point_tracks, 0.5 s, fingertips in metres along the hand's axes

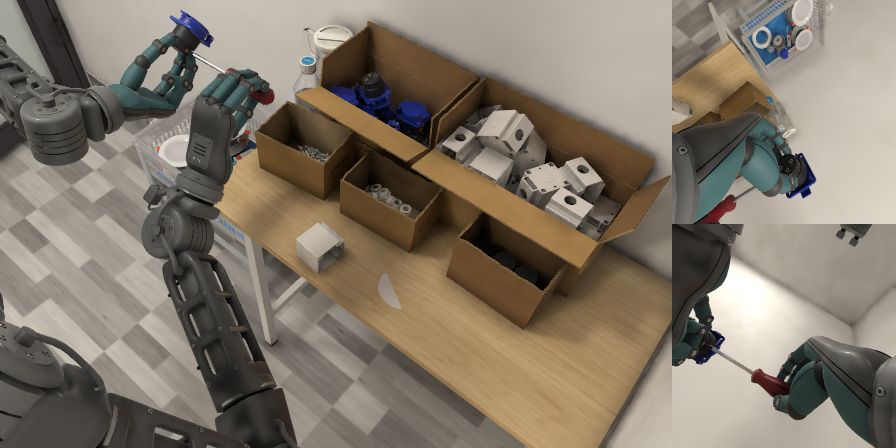R -121 -185 827, 54 -64 54, -4 -66 -75, 18, tips 14 30 123, 23 64 125, 3 64 124, -13 63 121. L -239 -260 894, 55 -83 9, -29 -30 -91, 27, tips 16 -25 124, 24 -68 125, 6 -67 125, -11 -44 56. Base. Camera 1579, 0 -60 -80
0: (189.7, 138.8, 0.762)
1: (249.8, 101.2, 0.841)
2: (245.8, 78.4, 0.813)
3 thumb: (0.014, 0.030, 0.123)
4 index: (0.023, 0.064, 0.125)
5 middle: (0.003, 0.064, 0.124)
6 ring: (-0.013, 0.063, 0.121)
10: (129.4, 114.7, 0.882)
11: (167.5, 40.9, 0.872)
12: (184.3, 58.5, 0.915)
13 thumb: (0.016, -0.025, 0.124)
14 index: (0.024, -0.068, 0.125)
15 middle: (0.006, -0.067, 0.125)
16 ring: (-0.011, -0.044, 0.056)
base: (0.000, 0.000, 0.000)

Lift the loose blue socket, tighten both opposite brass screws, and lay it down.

0: (187.4, 109.5, 0.733)
1: (245.8, 96.2, 0.832)
2: (247.5, 80.4, 0.820)
3 thumb: (0.017, 0.056, 0.113)
4 index: (0.021, 0.049, 0.120)
5 middle: (0.004, 0.057, 0.121)
6 ring: (-0.012, 0.058, 0.120)
10: (146.8, 122.7, 0.916)
11: (169.9, 47.0, 0.879)
12: (184.8, 53.4, 0.908)
13 thumb: (0.015, -0.045, 0.118)
14 index: (0.022, -0.056, 0.122)
15 middle: (0.006, -0.057, 0.121)
